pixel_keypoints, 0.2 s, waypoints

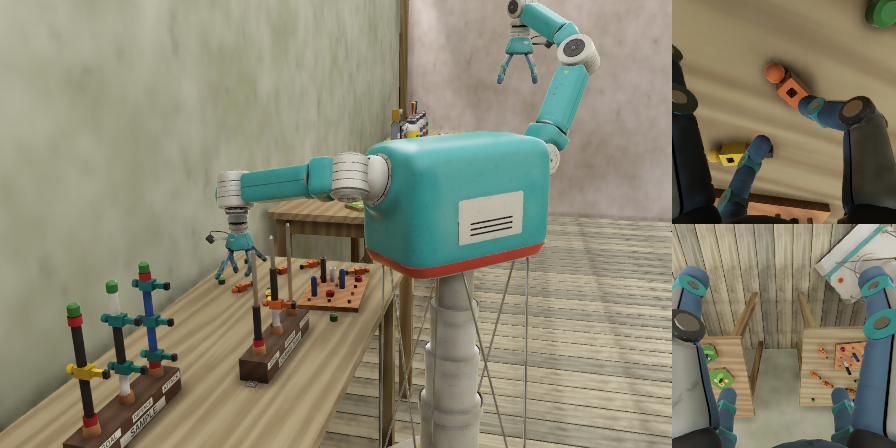R 569 -453 1931, 2 96 28, -88 15 -45, 126, tips 0 -73 123, 72 0 123, 0 72 123, -72 0 123. L -290 144 1891, 2 96 28, -74 -17 64, 35, tips 0 24 123, 92 0 112, 0 -24 123, -96 0 109. Base. Camera 728, -2 -96 -28

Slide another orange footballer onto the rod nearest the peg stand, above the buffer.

R680224500695282500660285500 L402514498399567496409571500t500500500i503500497m500500500r501500501 B515500500
